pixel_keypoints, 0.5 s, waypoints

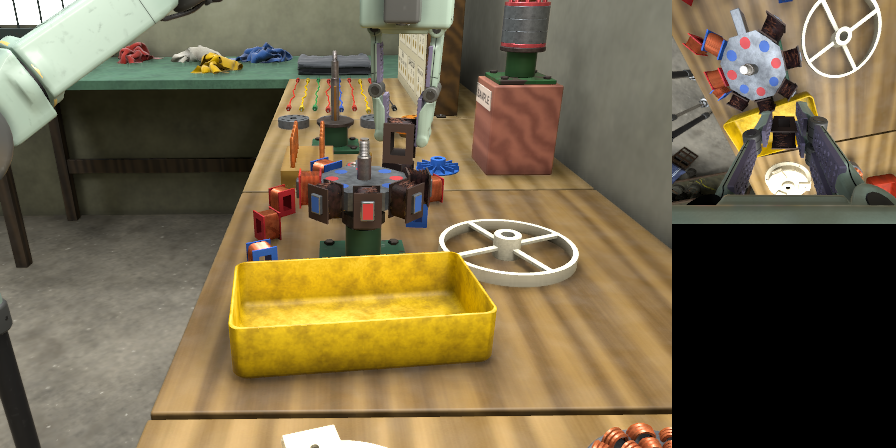R 68 -103 597, 0 92 39, 97 9 -22, 29. Base. Camera 328, -1 -92 -38

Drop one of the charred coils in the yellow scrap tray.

R591335444564515451604522446
